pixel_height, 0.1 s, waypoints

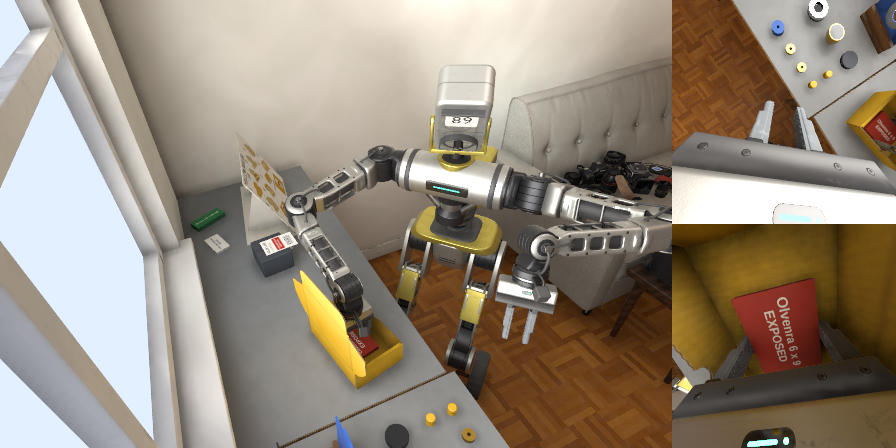R -30 981 713, 0 100 0, -83 0 -55, 89. L 327 770 552, -17 91 -39, -92 0 39, 29. Base. Camera 1000, -5 62 78, 100 8 0

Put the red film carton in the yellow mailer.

R352336031500498500510 L515333230500501500500 B500500500
